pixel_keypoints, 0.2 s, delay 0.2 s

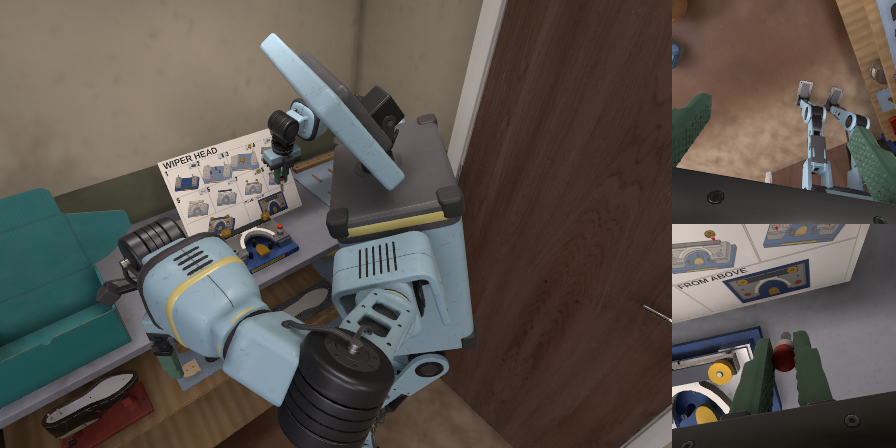R -182 -149 1319, -13 67 73, 78 -38 49, 17. L -249 193 671, -3 77 64, 4 -64 77, 110. Base. Camera 1770, 3 -77 -64

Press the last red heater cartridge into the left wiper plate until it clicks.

R427410439424456446430453440 L335600500364623500339723500 B500500500
